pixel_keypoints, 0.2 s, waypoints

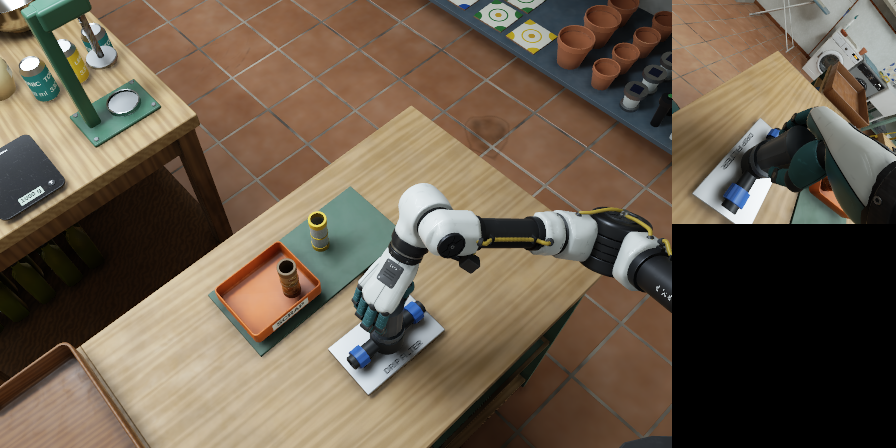R 97 161 1101, 6 53 84, -65 66 -37, 46, tips 15 17 124, 22 78 125, 4 80 125, -12 73 122, -28 75 109. Base. Camera 2012, -5 -53 -84

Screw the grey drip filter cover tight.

R554588500567630489538637511t503532491i499482497m500489498r500500500l500500500 B500500500
